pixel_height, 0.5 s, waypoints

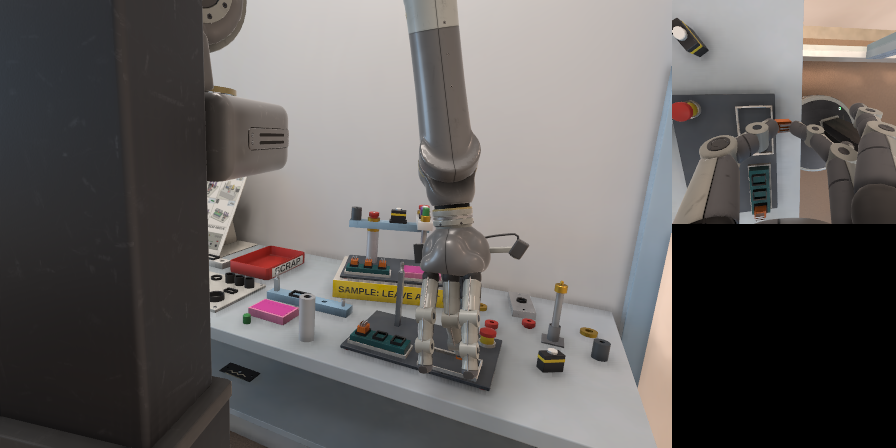R 208 304 592, 13 97 -19, -51 -10 -86, 14, tips 0 -19 175, 30 95 177, 0 17 177, -30 94 176. Base. Camera 385, 1 21 98, 100 -4 0

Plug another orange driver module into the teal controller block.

R531372044500501500487t500515493i500499500m500477490r500500501 B500500500
